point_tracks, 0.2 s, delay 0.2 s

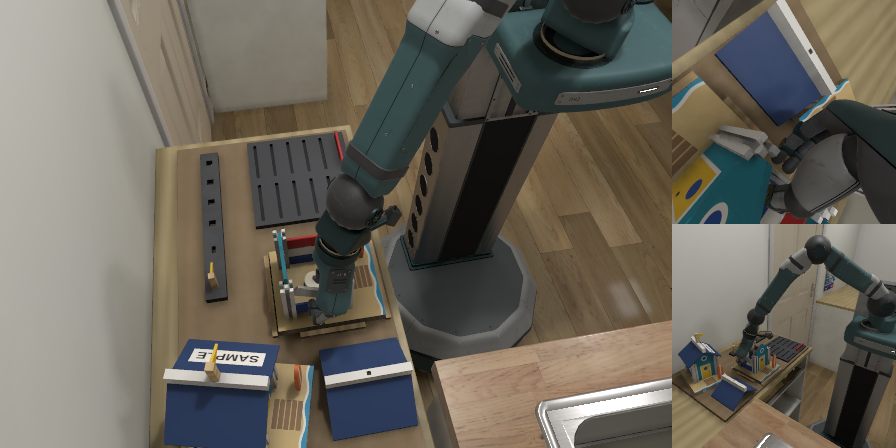R -27 111 858, -33 14 93, 3 99 -14, 24, tips 16 27 124, 21 66 126, 4 66 126. Base. Camera 1741, 1 -56 -83
0: (344.0, 288.6, 0.746)
1: (318.4, 276.9, 0.861)
2: (319.0, 303.7, 0.855)
3: (0.016, 0.027, 0.124)
4: (0.021, 0.066, 0.126)
5: (0.004, 0.066, 0.126)
base: (0.000, 0.000, 0.000)

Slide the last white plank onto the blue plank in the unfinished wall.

0: (348.4, 285.0, 0.745)
1: (318.8, 276.4, 0.858)
2: (319.1, 303.1, 0.850)
4: (0.021, 0.067, 0.126)
